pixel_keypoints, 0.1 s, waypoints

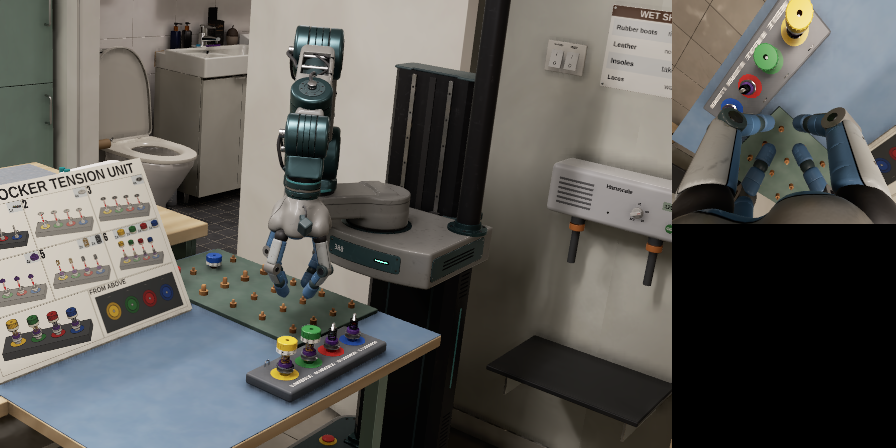R -70 103 1626, -9 95 30, -77 -25 58, 41, tips 0 -30 158, 29 0 157, 0 30 158, -30 0 158. Base. Camera 722, 9 -95 -31

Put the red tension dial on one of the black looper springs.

R448468540460570543428558537t500500500i501500500m500500500r500500500 B500500500
